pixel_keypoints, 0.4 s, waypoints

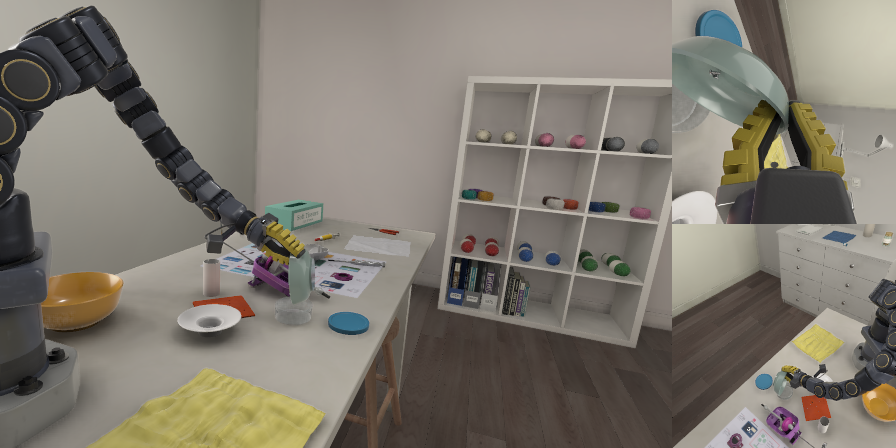R -75 52 709, 83 50 -24, 28 -76 -59, 0. Camera 1081, 7 -97 -22

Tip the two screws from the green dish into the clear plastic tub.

R392511501449549501449537502
